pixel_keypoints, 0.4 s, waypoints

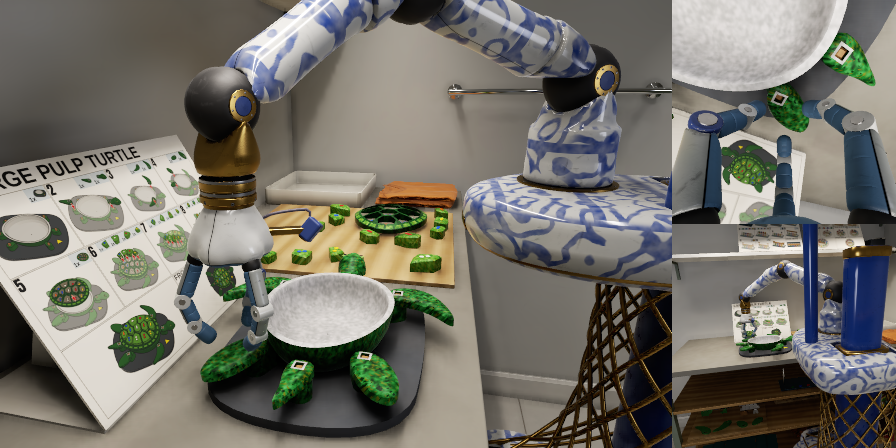R -117 121 529, -1 96 28, -29 27 -92, 44, tips 0 -30 147, 26 15 147, -26 15 147. Base. Camera 1149, -1 -96 -29

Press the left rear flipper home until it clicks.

R399505505414635495397666520t500508500i493496500m507496500 B500500500
